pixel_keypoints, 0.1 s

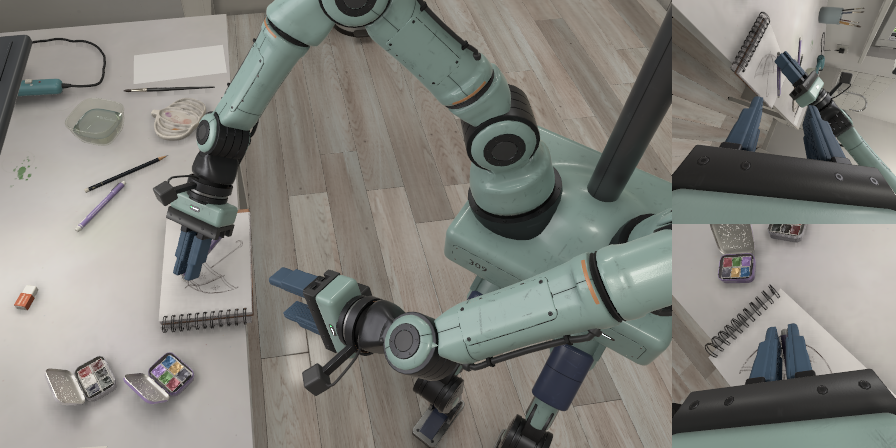R -239 72 954, -30 92 24, -88 -37 31, 12. L -63 95 800, -70 -17 69, -29 -82 -49, 49. Camera 846, 0 -62 -78

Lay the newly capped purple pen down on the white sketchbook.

R370477512357582514347575510 L516641500444574500461632500
